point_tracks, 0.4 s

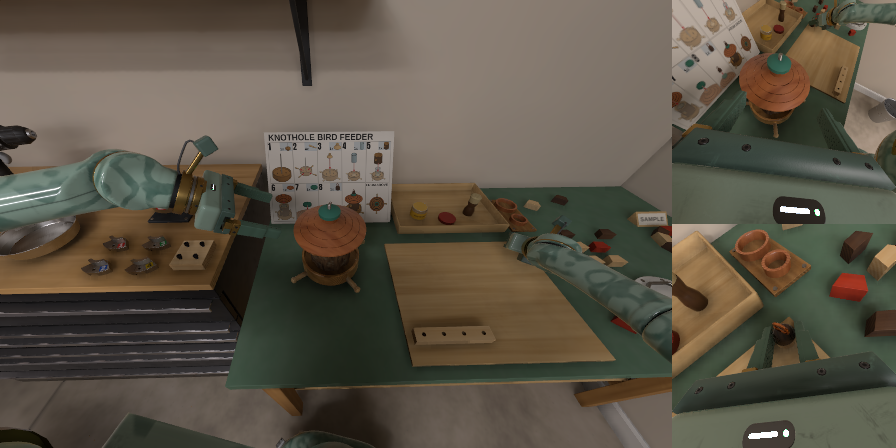R 569 61 696, 39 -3 92, 87 34 -36, 29. L -132 -21 442, 77 20 60, 34 67 -66, 100. Base. Camera 554, 0 -72 -70
0: (535.1, 247.8, 0.585)
1: (509.4, 239.8, 0.704)
2: (527.6, 245.6, 0.687)
10: (199.0, 195.7, 0.370)
11: (273.0, 233.5, 0.403)
12: (264.2, 194.8, 0.482)
base: (0.000, 0.000, 0.000)

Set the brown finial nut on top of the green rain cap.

0: (537.8, 243.9, 0.571)
1: (515.3, 237.8, 0.686)
2: (523.1, 240.1, 0.679)
10: (199.1, 195.7, 0.370)
11: (273.0, 233.5, 0.403)
12: (264.2, 194.8, 0.482)
